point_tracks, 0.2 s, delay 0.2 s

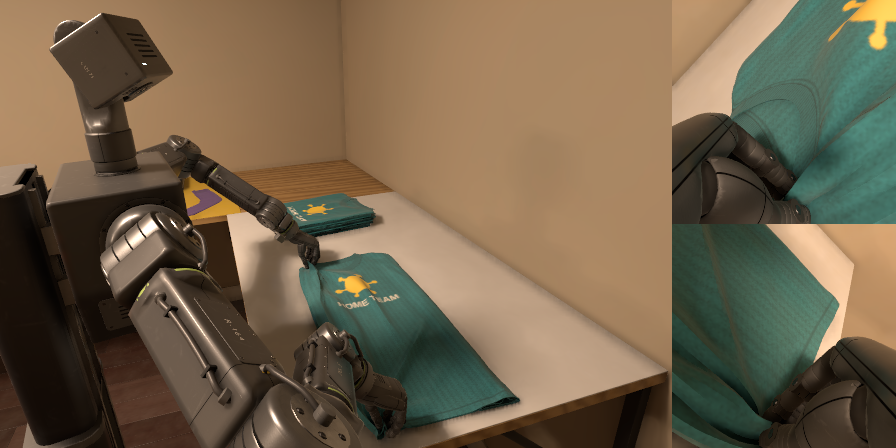R 81 335 730, 5 93 37, 96 -14 24, 0, tips 12 32 106, 18 44 106, 6 45 106, -11 39 103, -23 40 92. L -78 123 1295, 4 93 37, -96 14 -24, 0, tips 13 -31 105, 18 -44 106, 7 -43 106, -10 -39 102, -23 -40 92. Base. Camera 601, -5 -93 -37
0: (382.5, 363.5, 0.686)
1: (377.4, 422.4, 0.728)
2: (388.5, 419.4, 0.732)
3: (0.012, 0.032, 0.106)
4: (0.018, 0.044, 0.106)
5: (0.006, 0.045, 0.106)
6: (-0.011, 0.039, 0.103)
7: (-0.023, 0.040, 0.092)
10: (306.1, 227.0, 1.250)
11: (305.7, 264.4, 1.292)
12: (312.2, 263.3, 1.297)
13: (0.013, -0.031, 0.105)
14: (0.018, -0.044, 0.106)
15: (0.007, -0.043, 0.106)
16: (-0.010, -0.039, 0.102)
17: (-0.023, -0.040, 0.092)
base: (0.000, 0.000, 0.000)

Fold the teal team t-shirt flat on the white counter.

0: (390.5, 353.9, 0.681)
1: (384.8, 413.8, 0.722)
2: (395.9, 410.9, 0.727)
3: (0.017, 0.067, 0.086)
4: (0.015, 0.025, 0.097)
5: (0.004, 0.033, 0.100)
6: (-0.011, 0.039, 0.102)
7: (-0.024, 0.041, 0.092)
10: (309.3, 221.2, 1.250)
11: (308.7, 258.8, 1.292)
12: (315.1, 257.8, 1.297)
13: (0.017, -0.066, 0.087)
14: (0.016, -0.026, 0.097)
15: (0.004, -0.033, 0.101)
16: (-0.010, -0.038, 0.102)
